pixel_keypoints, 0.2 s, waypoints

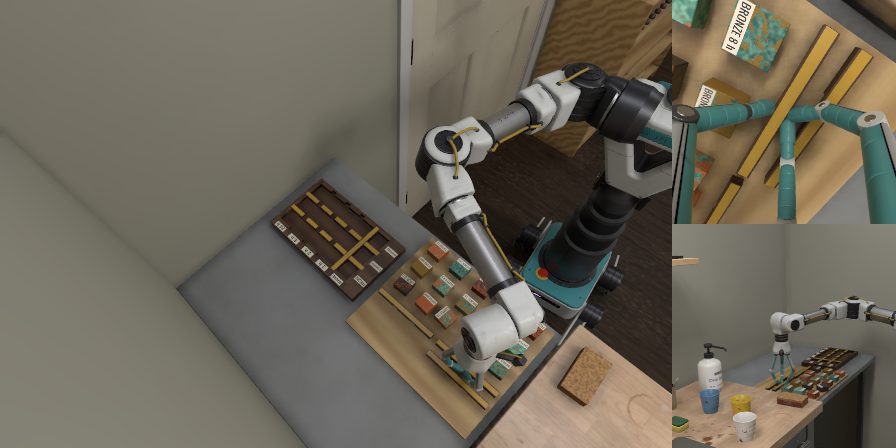R 296 331 1075, 11 49 87, -72 64 -27, 9, tips 0 -16 198, 5 7 196, -4 7 196. Base. Camera 1145, -11 -49 -87

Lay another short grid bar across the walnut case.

R625668477621685478614694481t500515495i489490495m512489495 B500500500
